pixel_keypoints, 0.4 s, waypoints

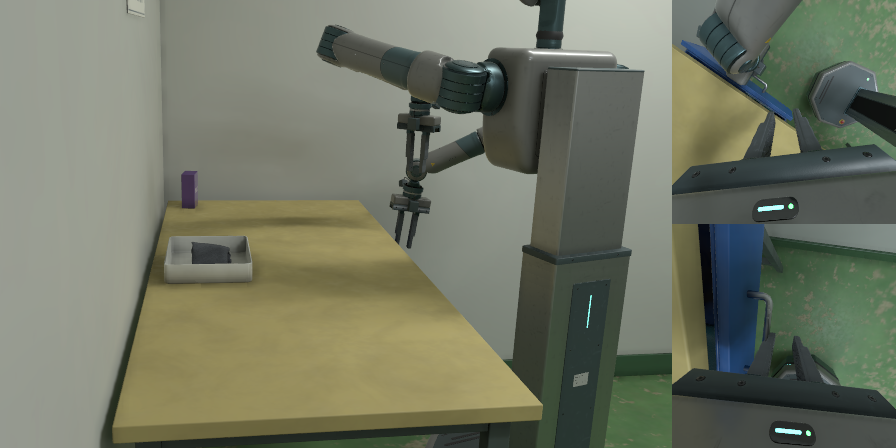R 229 68 2508, -15 96 22, 97 11 21, 32. L 250 -176 2303, -4 97 24, 82 17 -55, 34. Base. Camera 708, 4 -97 -24

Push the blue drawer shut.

R570477498554527497572530498 L581358500586417500571413500 B500500500
